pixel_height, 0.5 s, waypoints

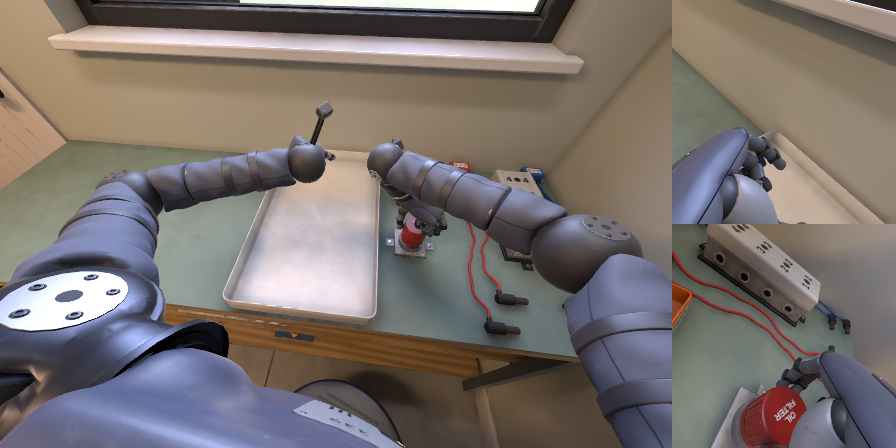R 203 498 390, 0 100 1, 98 0 -21, 59, tips 16 9 125, 24 83 126, 5 83 126, -10 43 56, -22 42 51. L -42 407 580, 47 62 63, 80 0 -60, 40, tips 15 -9 125, 15 -84 125, 6 -44 74, -10 -40 66, -21 -40 59. Base. Head 26 51. Camera 577, 0 78 63, 100 0 0

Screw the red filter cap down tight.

R415227077499381500507t499497500i500504500m501504500r500498507l501497507 L319151170500500500499i499499500m500500500r500500499l500500500 B500500500
